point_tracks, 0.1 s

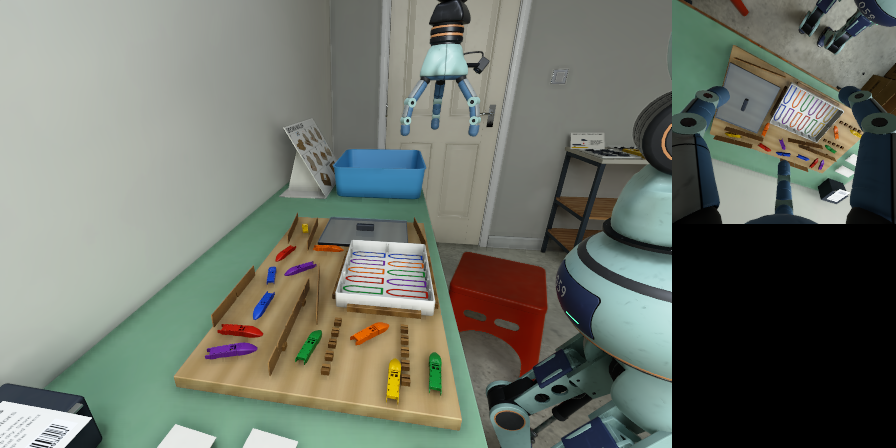R 211 -203 658, 2 92 39, -22 38 -90, 131, tips 0 -73 147, 64 37 147, -64 37 147. Base. Camera 1181, -2 -92 -39
0: (442.9, 61.2, 0.611)
1: (434.2, 122.3, 0.725)
2: (439.3, 130.0, 0.590)
3: (0.000, -0.073, 0.147)
4: (0.064, 0.037, 0.147)
5: (-0.064, 0.037, 0.147)
base: (0.000, 0.000, 0.000)

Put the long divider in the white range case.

0: (433.0, 69.4, 0.598)
1: (424.2, 130.7, 0.707)
2: (430.8, 139.5, 0.583)
3: (0.000, -0.066, 0.146)
4: (0.055, 0.032, 0.146)
5: (-0.055, 0.032, 0.146)
